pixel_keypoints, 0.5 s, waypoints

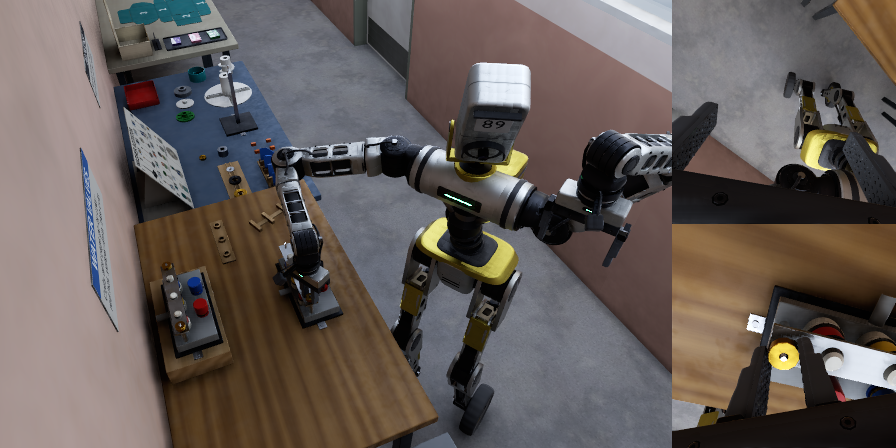R -70 195 1422, 3 72 70, -77 -43 47, 25. L 442 39 970, 2 72 70, -80 -40 44, 110. Base. Camera 2097, -3 -72 -70

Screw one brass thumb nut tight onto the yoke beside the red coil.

R471562500472613498474597501 L756458500 B500500500
